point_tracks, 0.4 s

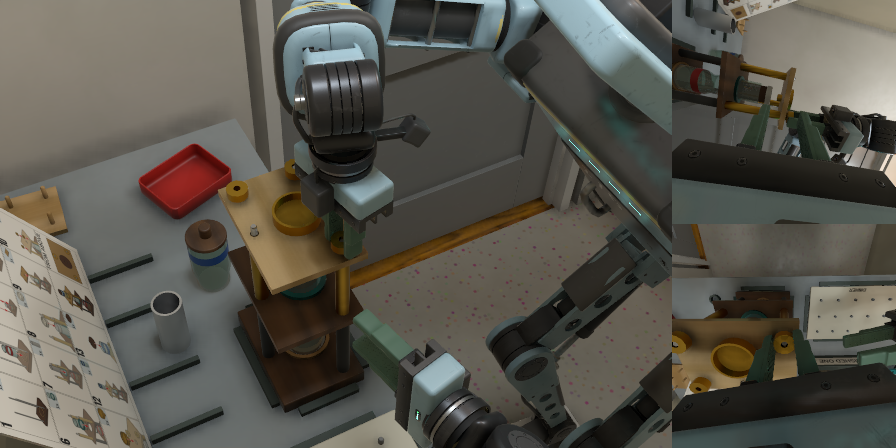R 8 16 1008, 1 66 75, 62 59 -52, 24. L 33 120 957, -64 -57 51, 0 -66 -75, 36. Camera 1066, -1 -66 -75
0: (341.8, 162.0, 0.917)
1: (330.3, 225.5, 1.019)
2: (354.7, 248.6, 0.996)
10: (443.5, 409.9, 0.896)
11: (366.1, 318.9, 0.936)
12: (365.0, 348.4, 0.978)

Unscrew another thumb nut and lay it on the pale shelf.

0: (339.5, 162.4, 0.918)
1: (336.9, 217.4, 1.028)
2: (343.6, 257.0, 0.990)
10: (443.7, 410.0, 0.896)
11: (366.2, 319.0, 0.936)
12: (365.1, 348.5, 0.978)
